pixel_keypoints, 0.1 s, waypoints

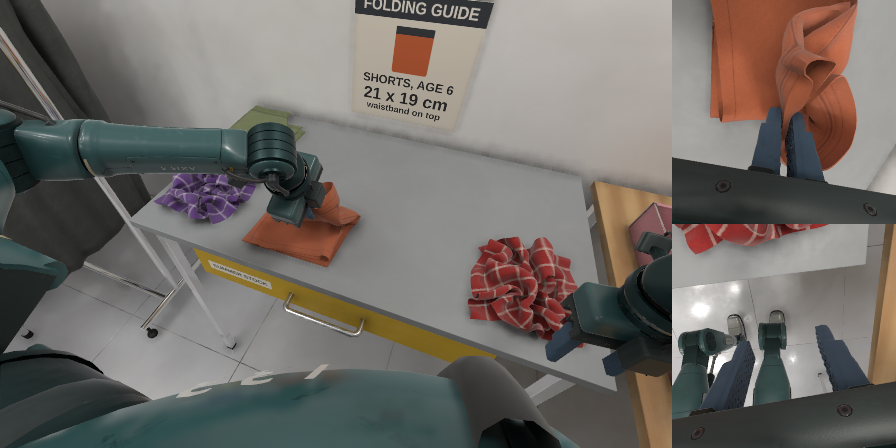R 306 165 399, 1 67 74, 96 19 -18, 56. L -49 -26 610, 16 31 94, 33 -91 25, 7. Base. Head 22 48. Camera 1319, 0 -67 -74

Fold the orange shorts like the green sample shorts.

R814630499712685500779709499 L446489500469503501466519506 B500500500 E499500
